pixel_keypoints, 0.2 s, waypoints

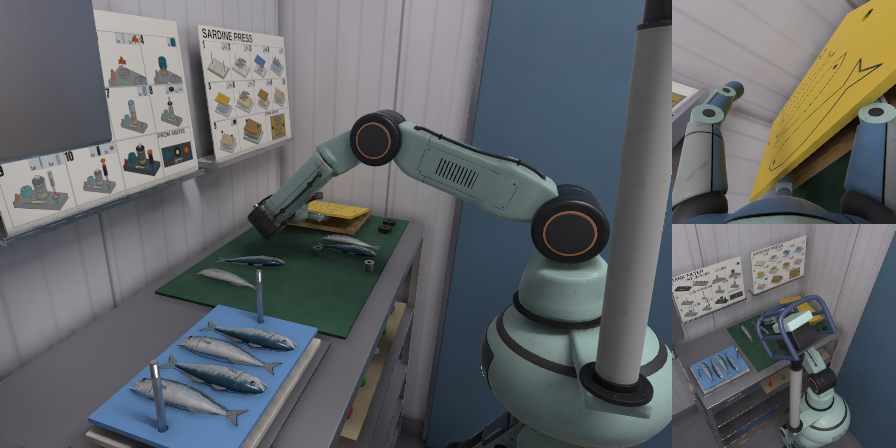R -84 -72 1250, 32 -25 91, -7 96 28, 133, tips 0 -59 152, 71 41 146, -71 41 146. Base. Camera 1381, 4 -93 -36

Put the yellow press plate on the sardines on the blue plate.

R454475500472428502470494498t500528499i499498501m501499501
